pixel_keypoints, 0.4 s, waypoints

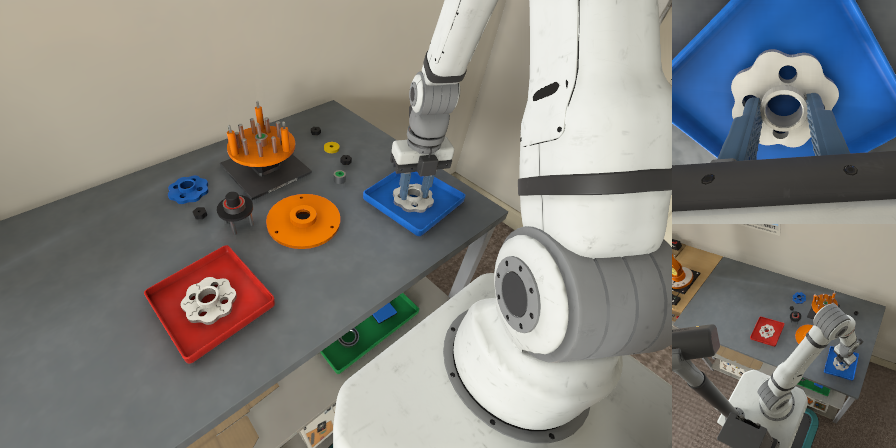R 168 -69 789, 0 70 72, 99 -12 11, 36. Base. Camera 541, 0 -70 -72

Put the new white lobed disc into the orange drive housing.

R588291380566382394589379393 B500500500
